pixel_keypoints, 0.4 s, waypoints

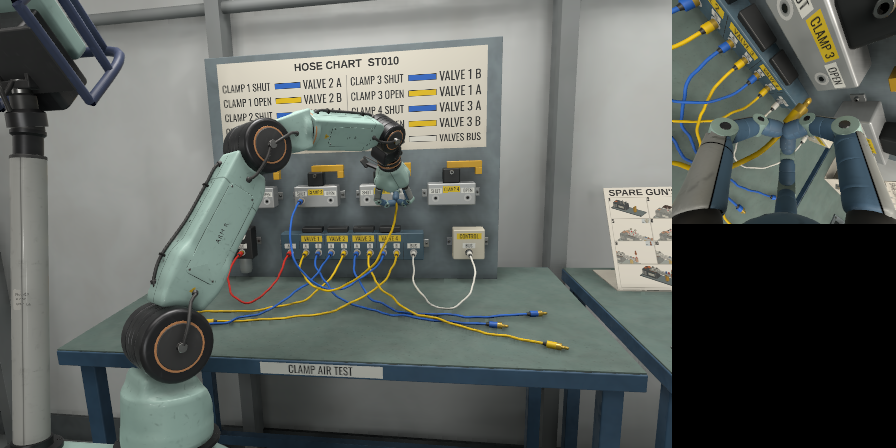R 167 -57 1290, 21 62 75, 92 -38 6, 1, tips 0 -8 133, 8 2 128, -4 8 135. Base. Camera 463, -4 -98 -19

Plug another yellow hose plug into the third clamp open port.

R555425520558470520561468519t500509494i497500499m512488489 B500500500
